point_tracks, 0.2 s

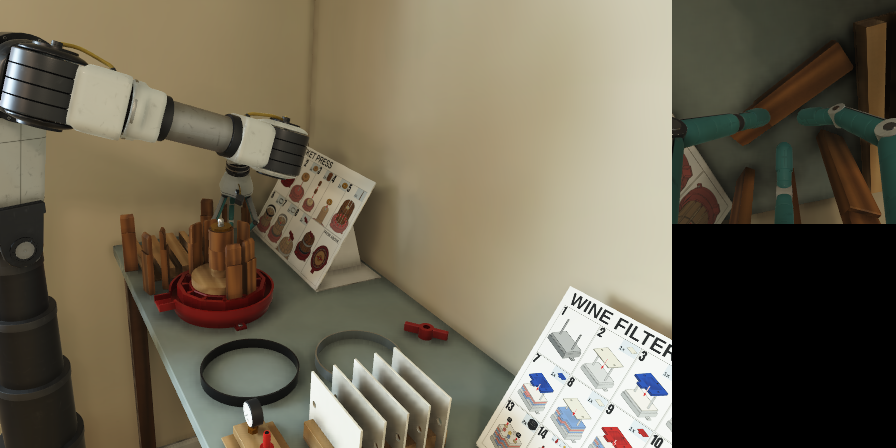R -279 38 1529, -17 83 53, -95 -29 15, 28, tips 0 -21 200, 18 10 200, -17 10 199. Base. Camera 674, 6 -93 -37
0: (234.2, 198.9, 1.465)
1: (239.2, 239.7, 1.525)
2: (222.8, 234.5, 1.533)
3: (0.000, -0.021, 0.200)
4: (0.018, 0.010, 0.200)
5: (-0.017, 0.010, 0.199)
base: (0.000, 0.000, 0.000)

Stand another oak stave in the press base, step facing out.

0: (239.3, 194.7, 1.491)
1: (246.6, 239.2, 1.530)
2: (228.3, 229.8, 1.563)
3: (0.000, -0.031, 0.200)
4: (0.027, 0.016, 0.200)
5: (-0.026, 0.015, 0.199)
